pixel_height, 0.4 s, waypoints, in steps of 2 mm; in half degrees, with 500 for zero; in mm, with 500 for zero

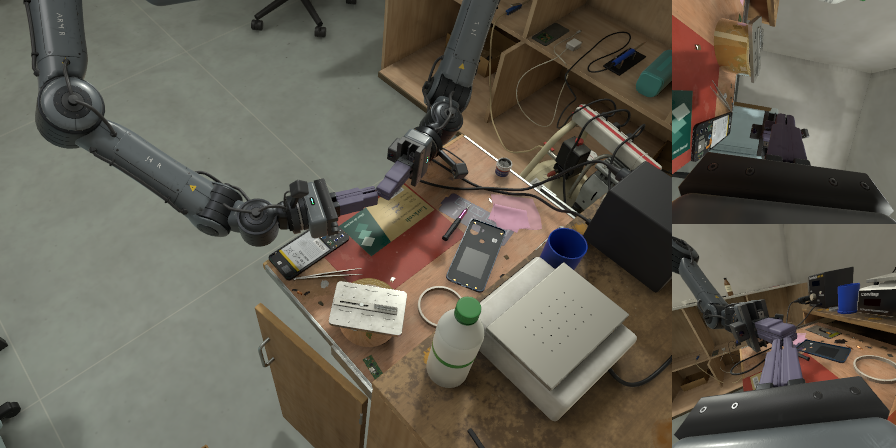R 53 811 666, 96 -1 27, 27 0 -96, 3. L 81 799 671, -57 0 -82, 0 -100 0, 0. Camera 1696, -1 80 60, 100 1 0

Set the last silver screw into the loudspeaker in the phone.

R369195443500501501503 L385189449500500500503
